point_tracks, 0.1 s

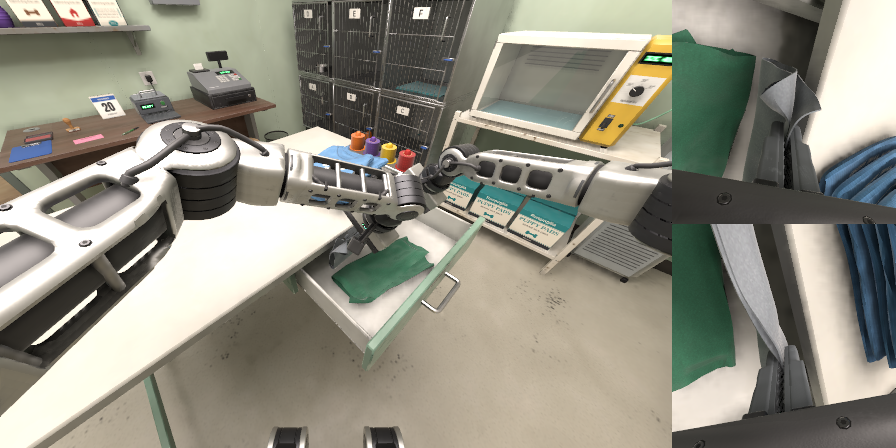R 179 -53 636, -35 37 86, -57 -81 12, 3. L 38 34 543, -35 37 86, -57 -81 11, 3. Base. Head 0 43. Camera 1245, 0 -73 -68
0: (427.6, 182.4, 0.533)
1: (400.3, 207.8, 0.635)
2: (395.4, 201.2, 0.638)
10: (375.5, 217.8, 0.440)
11: (347.8, 233.0, 0.545)
12: (353.4, 240.9, 0.542)
base: (0.000, 0.000, 0.000)
head: (-0.001, 0.749)

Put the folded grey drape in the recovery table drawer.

0: (425.0, 187.9, 0.546)
1: (398.4, 211.6, 0.648)
2: (394.1, 205.8, 0.651)
10: (373.3, 223.6, 0.452)
11: (346.9, 237.4, 0.558)
12: (352.0, 244.7, 0.555)
head: (0.000, 0.747)
